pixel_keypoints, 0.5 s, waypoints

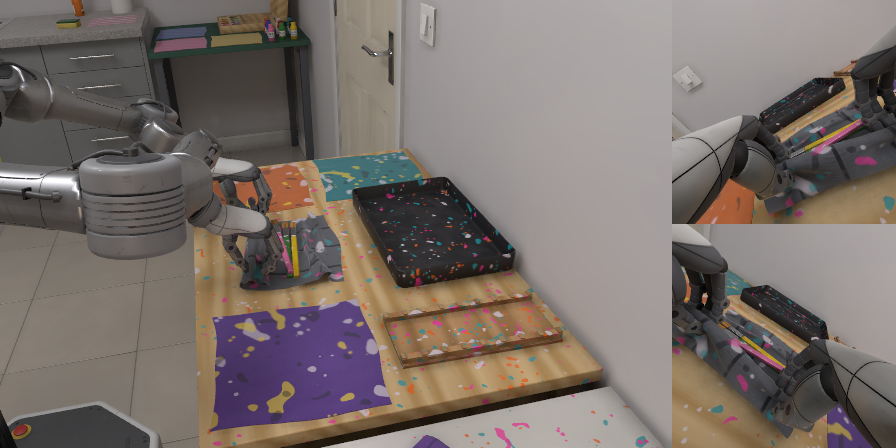R -150 73 1087, 8 81 58, 97 -19 14, 19, tips 16 34 134, 25 70 136, 7 68 135, -11 64 131. L -167 -19 1216, 31 84 44, -93 37 -4, 0, tips 18 -44 133, 24 -60 135, 7 -58 134, -11 -56 131. Base. Camera 1427, -4 -87 -49

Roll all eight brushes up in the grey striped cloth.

R410480502413561502427557500t501509497i500493498m500496499r500499500 L397409500414488500425481500t500497499i499503499m500500500r500501500 B500500500
